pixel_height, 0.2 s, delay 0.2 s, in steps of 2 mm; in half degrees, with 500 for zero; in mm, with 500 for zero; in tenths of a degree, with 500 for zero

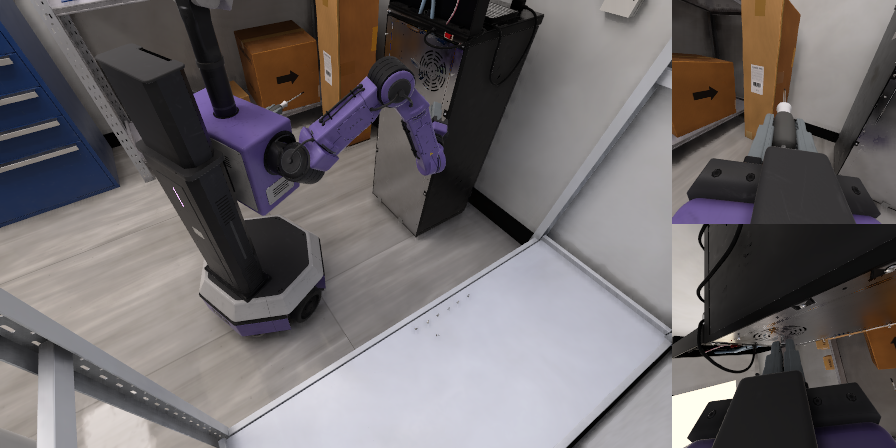R 319 572 998, 19 -36 91, -24 89 40, 7. L -287 753 1329, 60 0 80, 80 5 -60, 29. Base. Camera 1312, -2 76 65, 100 3 0

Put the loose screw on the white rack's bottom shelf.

R435139331472492495493 L275109279500500500490 B500500500
